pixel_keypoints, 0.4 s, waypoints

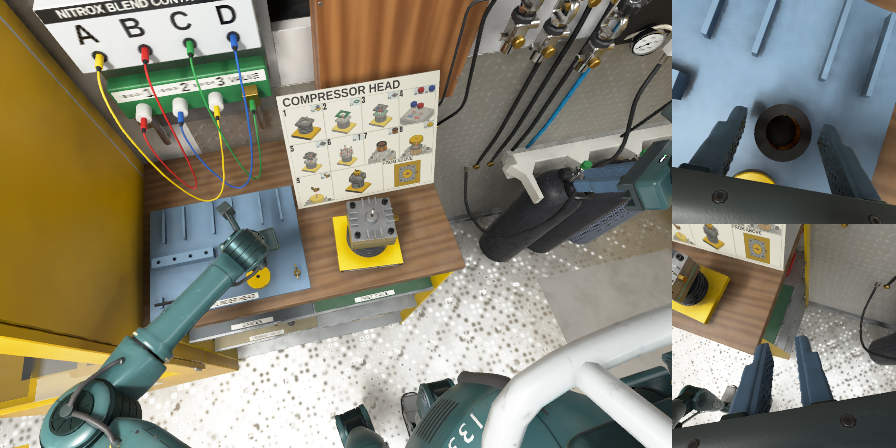R 418 -73 589, -39 -3 92, 73 -62 29, 20. L -189 44 818, -16 -1 99, 94 -31 15, 62. Base. Camera 807, 0 -42 -91

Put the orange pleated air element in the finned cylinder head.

R841422500 L414536513436521511401537511 B500500500
